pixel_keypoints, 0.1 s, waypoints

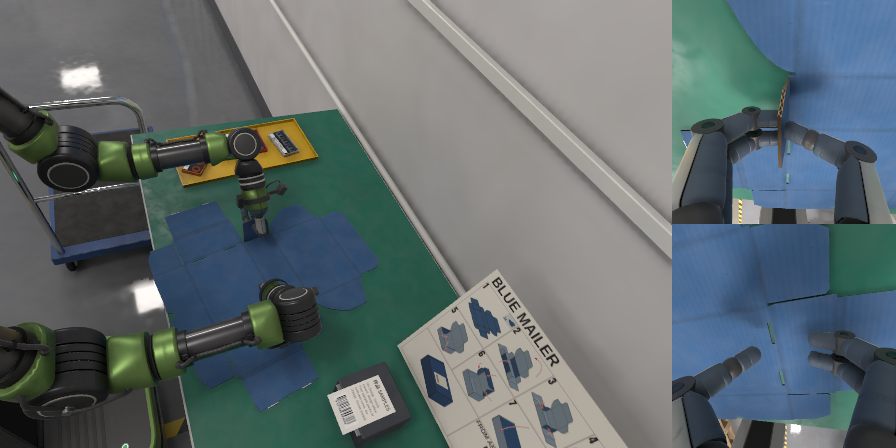R -136 218 937, -18 54 82, 44 79 -42, 46, tips 0 -32 130, 12 31 131, -12 31 131. L -212 10 1087, -16 62 77, 46 73 -50, 0, tips 0 7 128, 12 -8 130, -12 -6 130. Base. Camera 913, 16 -62 -76

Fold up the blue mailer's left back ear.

R465628496453635499463680495t500499500i500500500m500500500 L423460500424511500421502500t500487490i500512493m500510494 B500500500
